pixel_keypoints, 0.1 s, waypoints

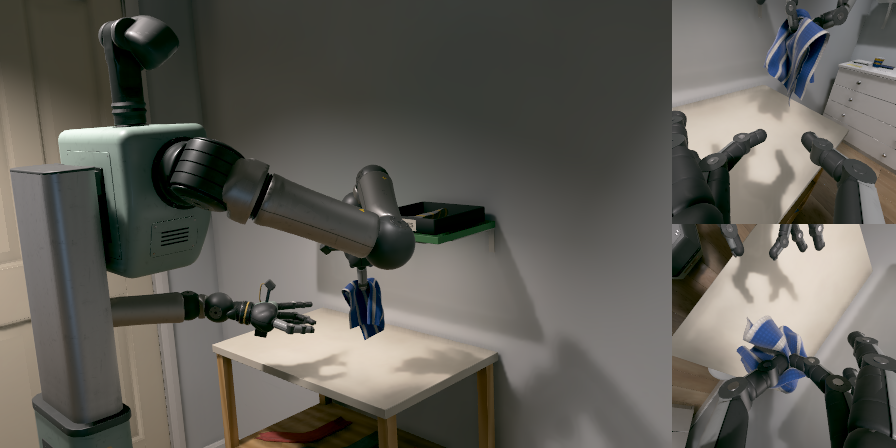R 66 147 1729, 8 79 61, -2 -62 79, 0, tips 0 -5 145, 23 78 145, 0 12 147, -23 77 145. L -70 258 1775, 98 19 0, -4 18 -98, 39, tips 0 29 145, 23 -102 129, 0 -28 146, -23 -101 131. Base. Camera 701, -6 -98 -18

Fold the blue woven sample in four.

R523532500526591500525583500t500520488i500500500m500467481r500500500 L427634497472654495474642500t500499500i500500500m500500500r500497497
